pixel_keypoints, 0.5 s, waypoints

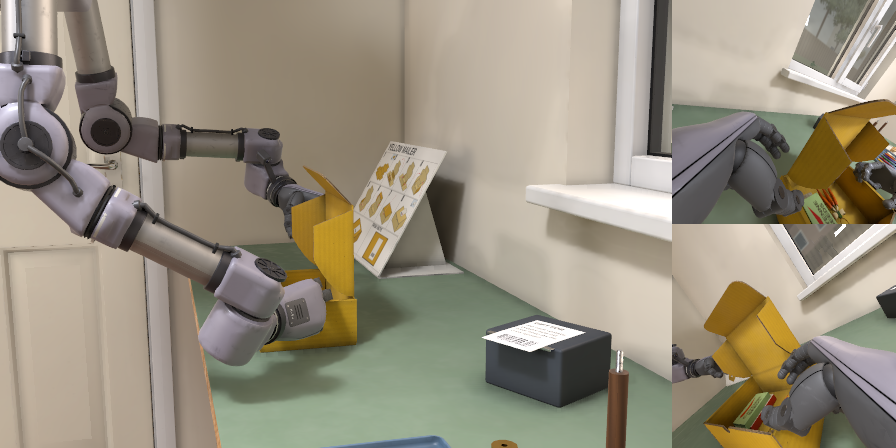R -73 113 1195, -21 11 97, 94 -24 23, 43, tips 22 19 125, 23 76 125, 5 78 126, -11 40 64, -27 38 58. L -46 15 1444, -1 66 -75, -100 2 2, 52, tips 15 -13 124, 24 -80 125, 5 -81 125, -11 -40 66, -27 -38 59. Base. Camera 1180, -1 -99 -16

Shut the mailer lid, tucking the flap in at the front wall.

R458578487428590490471574488t493498500i500500500m500499500r500500502l500499502 L475450500456511500492511500t500501500i500500500m500500500r500500500l500500499 B500500500
